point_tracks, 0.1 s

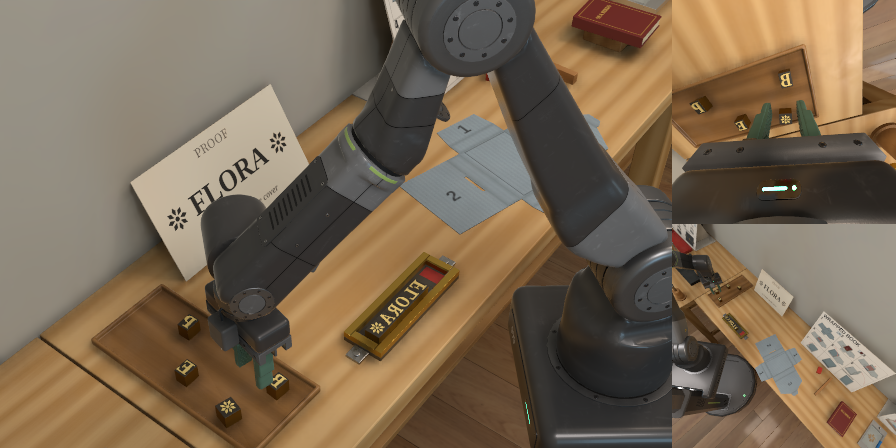R -103 178 1183, 1 73 69, 63 53 -57, 34. Camera 1830, -1 -73 -68
0: (244.9, 301.1, 1.100)
1: (240.1, 352.6, 1.198)
2: (265.2, 379.4, 1.167)

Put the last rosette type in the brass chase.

0: (220.7, 321.1, 1.091)
1: (218.1, 371.3, 1.189)
2: (241.8, 399.5, 1.157)
